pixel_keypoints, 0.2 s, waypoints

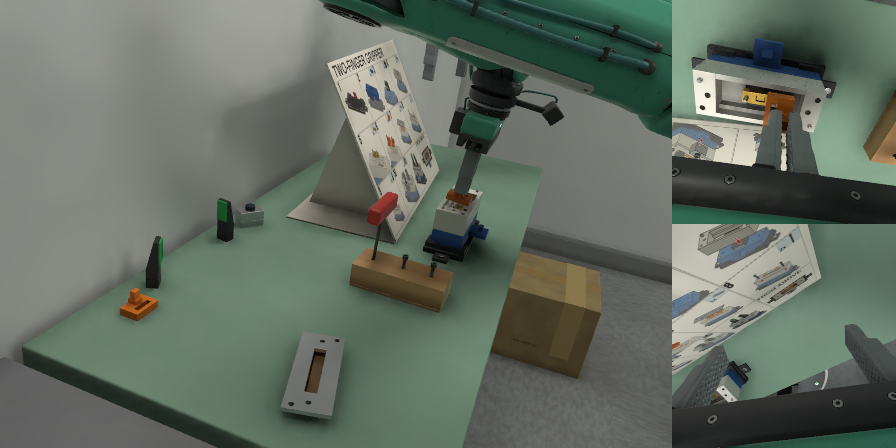R 217 -300 1186, -11 91 41, 67 -23 71, 110. L 201 -62 946, -21 88 44, -38 34 -86, 6. Camera 1217, 12 -91 -41

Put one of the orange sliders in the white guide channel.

R620177500 L650337501624447504626441499
